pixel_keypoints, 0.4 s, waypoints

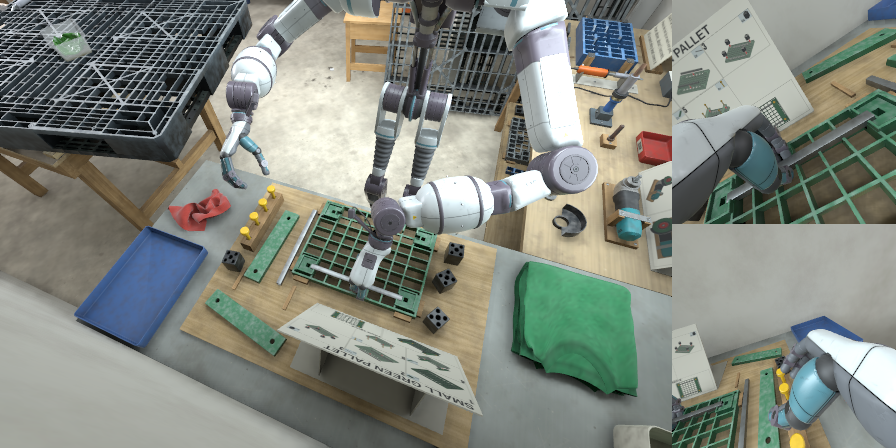R -259 -148 973, 49 82 29, -76 57 -32, 61, tips 22 17 153, 30 99 155, 6 99 154. L 76 181 949, 2 52 85, 37 -80 48, 10, tips 22 -42 153, 30 -73 155, 6 -73 154. Base. Camera 1726, -5 -53 -85

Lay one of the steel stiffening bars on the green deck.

R406373497437417487421431498t500514500i500486500m500486500 L526564502525578504522595500t500501500i500499500m500499500 B500500500
